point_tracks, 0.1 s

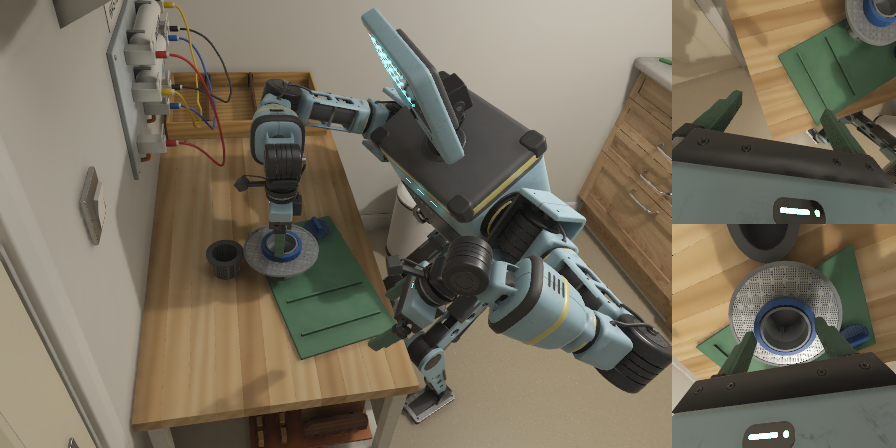R -128 30 1136, -10 75 66, -8 -66 74, 81. L 88 170 907, -54 51 67, 32 -61 72, 110. Base. Camera 1701, 9 -74 -66
0: (280.0, 194.5, 1.057)
1: (278.1, 252.0, 1.098)
2: (278.3, 221.3, 1.174)
10: (428.3, 289.0, 0.827)
11: (392.4, 291.5, 0.954)
12: (374.6, 345.4, 0.860)
base: (0.000, 0.000, 0.000)

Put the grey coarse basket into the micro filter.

0: (271.7, 189.5, 1.048)
1: (271.4, 247.7, 1.089)
2: (269.7, 217.1, 1.164)
10: (428.4, 289.0, 0.827)
11: (392.5, 291.5, 0.954)
12: (374.6, 345.4, 0.860)
